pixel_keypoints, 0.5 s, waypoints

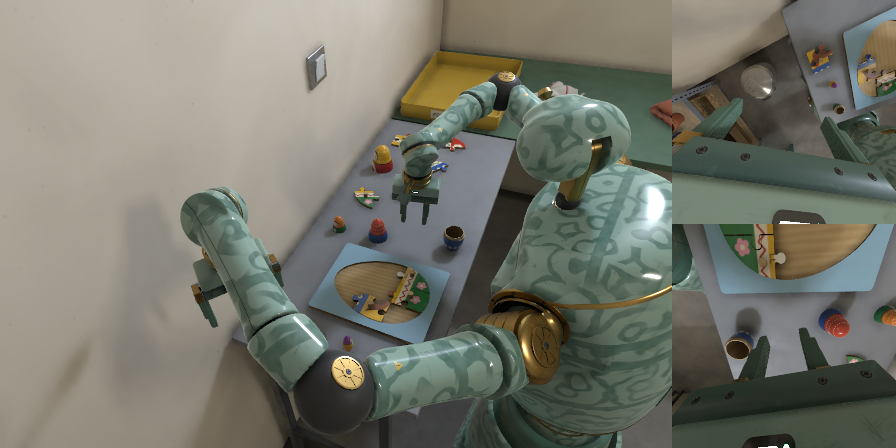R 202 -16 1185, 7 72 69, -97 -12 22, 42. L -155 139 791, 8 72 69, 89 -36 27, 110. Base. Camera 939, -8 -73 -68

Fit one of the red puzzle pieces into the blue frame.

R579435502588492502565487502 L394547503445595502374640504 B539430574
